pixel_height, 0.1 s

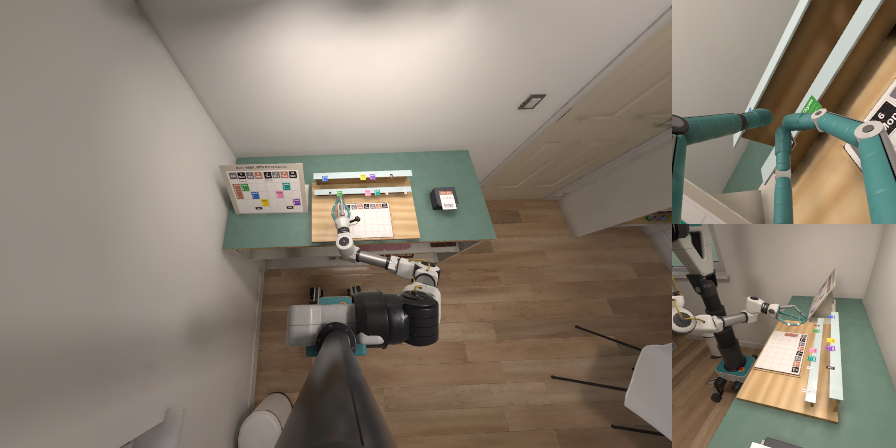R 17 1065 572, -8 27 96, -2 96 -28, 7, tips 0 -18 198, 6 2 198, -5 2 198. Base. Camera 1194, 0 93 38, 100 0 0

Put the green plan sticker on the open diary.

R340202114496505495497t500499500i497499499m502499499 B500500500
